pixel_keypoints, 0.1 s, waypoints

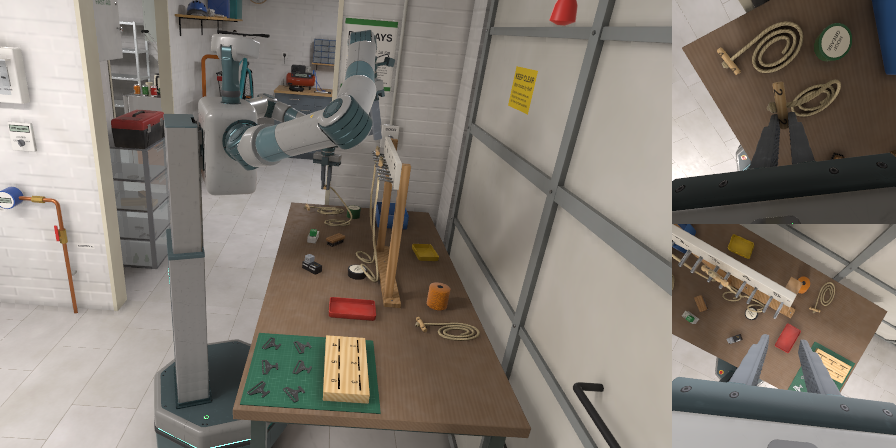R 115 -277 1420, 16 87 46, 34 39 -85, 48. L -51 -182 2276, -7 92 39, 96 17 -22, 15. Base. Camera 899, 8 -92 -39

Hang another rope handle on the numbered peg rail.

R531305501532360500541368500 L492394489493431489489431488 B501500500
